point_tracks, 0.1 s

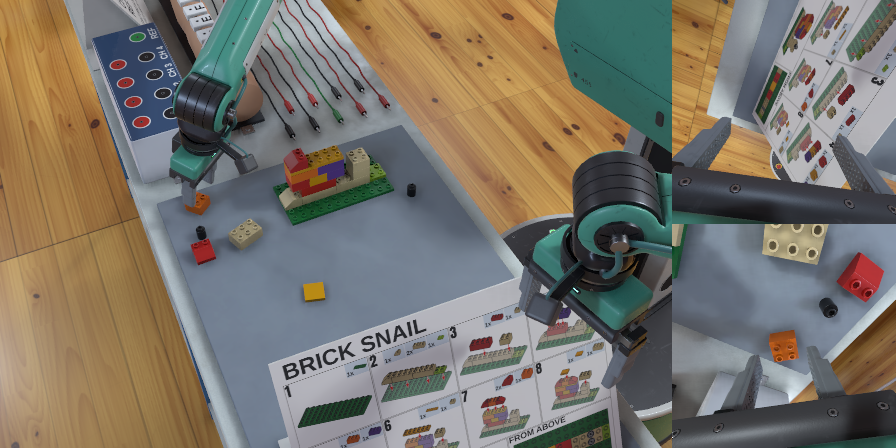R -232 -61 1334, -18 56 81, -44 69 -58, 49. L 250 120 844, 3 66 75, -58 -60 55, 110. Base. Camera 1020, -3 -66 -75
0: (200.6, 140.6, 1.237)
1: (208.5, 173.3, 1.354)
2: (186.8, 200.3, 1.314)
10: (592.7, 265.5, 0.754)
11: (524.9, 295.6, 0.880)
12: (615.7, 378.1, 0.809)
base: (0.000, 0.000, 0.000)

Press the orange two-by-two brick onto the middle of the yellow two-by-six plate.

0: (200.0, 147.6, 1.250)
1: (207.9, 179.4, 1.367)
2: (186.4, 206.3, 1.327)
10: (592.7, 265.7, 0.754)
11: (524.9, 295.6, 0.880)
12: (615.6, 378.1, 0.809)
